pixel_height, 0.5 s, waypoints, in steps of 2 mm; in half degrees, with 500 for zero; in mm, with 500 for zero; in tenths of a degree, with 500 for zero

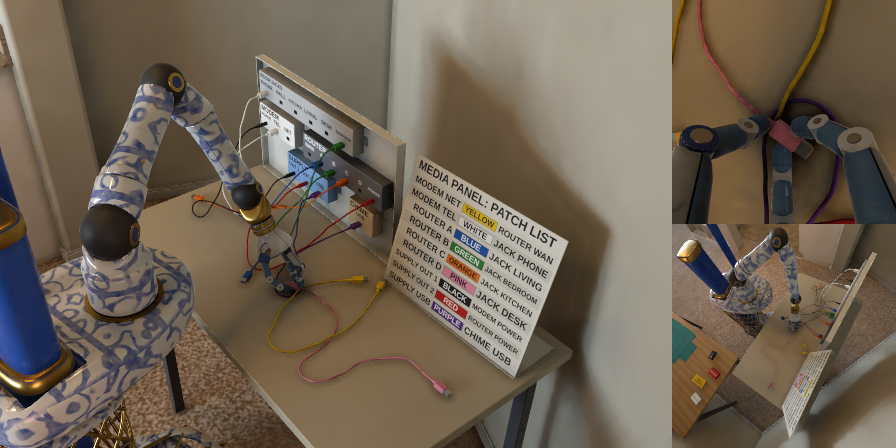R -105 1232 1397, 41 87 -28, -72 49 49, 20, tips 0 -23 147, 15 7 146, -13 5 144. Base. Camera 2030, 0 60 80, 100 0 0

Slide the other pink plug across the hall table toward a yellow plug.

R296271423507516508485t500500500i493500497m506500497 B500500500
